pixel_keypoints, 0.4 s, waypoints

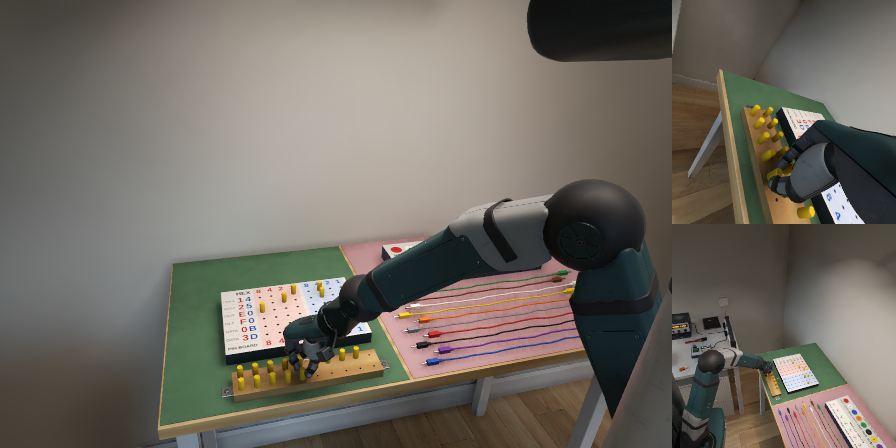R -63 274 887, -3 89 45, -79 -29 53, 3, tips 15 34 124, 15 61 125, 6 43 74. Camera 692, 3 -89 -45

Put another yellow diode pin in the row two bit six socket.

R466633496470712498463706495t501507498i501492498m500500498
